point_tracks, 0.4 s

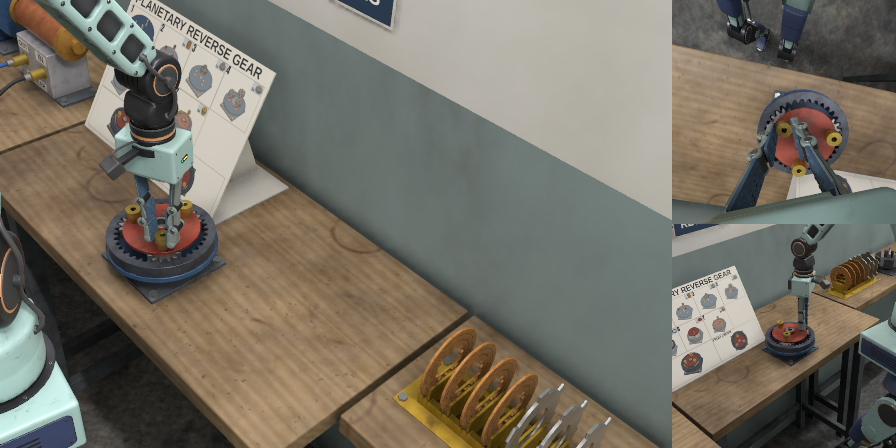R -274 10 1251, -7 77 64, -94 -27 21, 25. Base. Camera 934, 7 -77 -64
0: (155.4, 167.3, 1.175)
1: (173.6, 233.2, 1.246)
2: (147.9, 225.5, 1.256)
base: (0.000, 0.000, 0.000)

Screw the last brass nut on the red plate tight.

0: (155.4, 166.9, 1.175)
1: (174.3, 237.7, 1.238)
2: (147.5, 220.8, 1.265)
